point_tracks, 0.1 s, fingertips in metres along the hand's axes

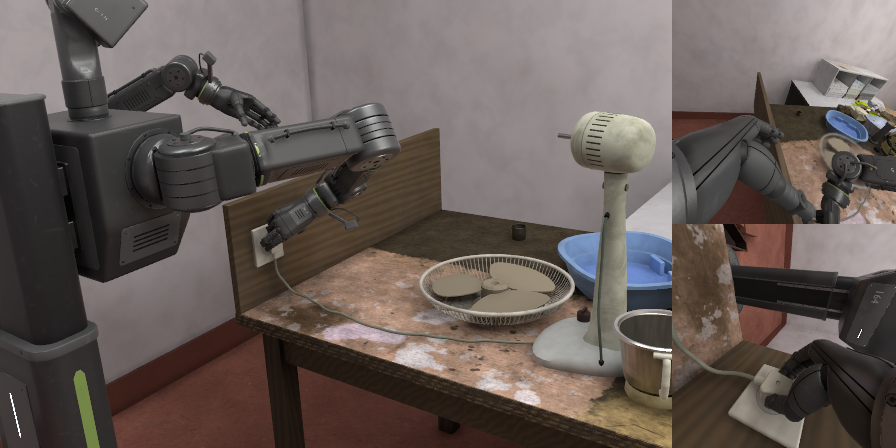R -132 39 1549, -57 46 68, -60 33 -73, 24, tips 16 20 104, 17 57 105, 5 55 105, -8 34 48, -18 32 46. L -164 -220 1579, 60 71 -36, -61 12 -78, 81, tips 13 10 103, 18 -89 104, 3 -89 105, -11 -90 102, -24 -88 86. Camera 646, -7 -95 -31
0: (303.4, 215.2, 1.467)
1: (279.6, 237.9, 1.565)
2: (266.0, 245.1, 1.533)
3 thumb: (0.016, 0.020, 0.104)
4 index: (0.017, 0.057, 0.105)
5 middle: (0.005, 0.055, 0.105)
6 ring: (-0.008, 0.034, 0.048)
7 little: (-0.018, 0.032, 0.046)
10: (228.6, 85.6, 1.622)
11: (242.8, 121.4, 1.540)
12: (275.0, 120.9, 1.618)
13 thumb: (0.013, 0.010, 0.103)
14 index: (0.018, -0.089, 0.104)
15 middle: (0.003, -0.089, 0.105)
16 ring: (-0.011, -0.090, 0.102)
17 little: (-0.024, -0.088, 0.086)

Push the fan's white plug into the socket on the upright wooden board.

0: (303.9, 215.4, 1.467)
1: (278.0, 239.2, 1.560)
2: (268.6, 244.2, 1.538)
3 thumb: (0.016, 0.026, 0.103)
4 index: (0.017, 0.055, 0.104)
5 middle: (0.005, 0.053, 0.104)
6 ring: (-0.008, 0.035, 0.048)
7 little: (-0.017, 0.032, 0.046)
10: (228.7, 85.5, 1.622)
11: (242.8, 121.4, 1.540)
12: (275.0, 120.9, 1.618)
